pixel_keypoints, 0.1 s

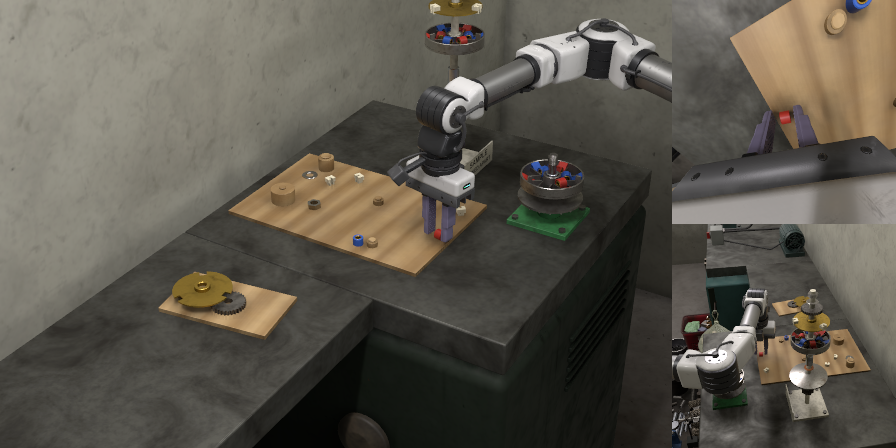R 173 10 1815, 2 85 53, -70 -36 61, 27. Base. Camera 1856, -3 -85 -52

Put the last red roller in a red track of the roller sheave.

R602414500610514501591500499
